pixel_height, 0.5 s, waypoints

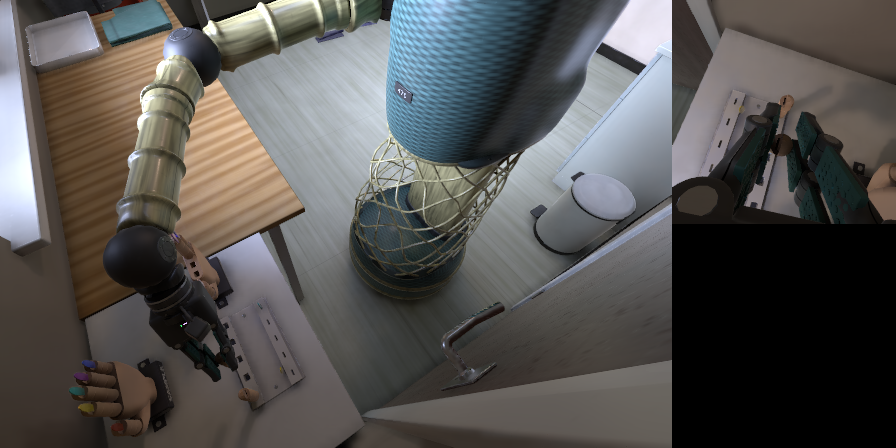R -215 589 83, 27 85 -45, -85 -1 -53, 19. Base. Camera 759, -2 86 52, 100 2 0

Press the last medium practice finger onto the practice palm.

R177275262501498500481 B500500500
